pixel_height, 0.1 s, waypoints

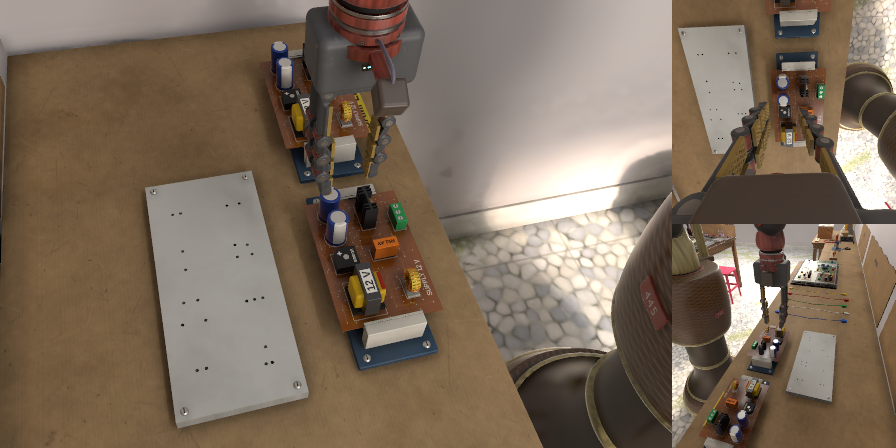R 44 499 451, -1 100 1, 96 1 27, 41. Camera 676, 5 80 60, 100 -7 0

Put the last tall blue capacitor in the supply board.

R346158182500500499529
